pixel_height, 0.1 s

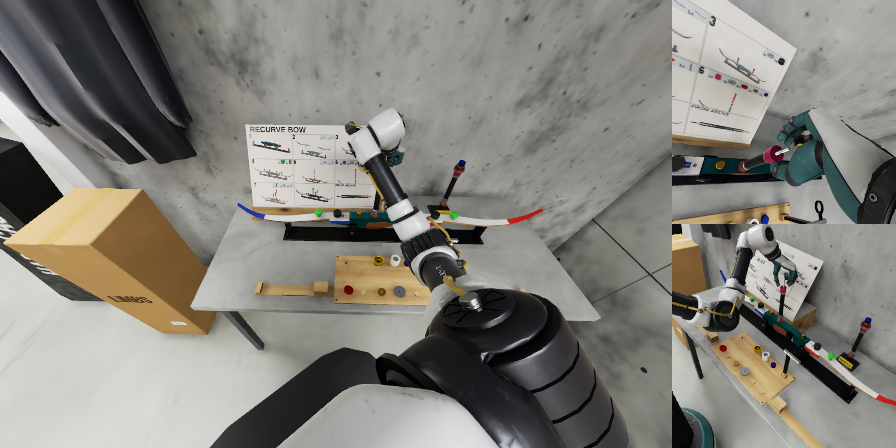R 152 432 637, 0 100 2, 42 -2 91, 33, tips 15 23 124, 23 71 126, 6 70 126, -10 40 65, -22 40 58. Base. Head -34 47. Camera 756, 0 73 68, 100 0 0

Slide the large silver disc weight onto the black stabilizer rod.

R385169344500502500516t500491500i500509500m500510500r500500501l501500501 B500500500
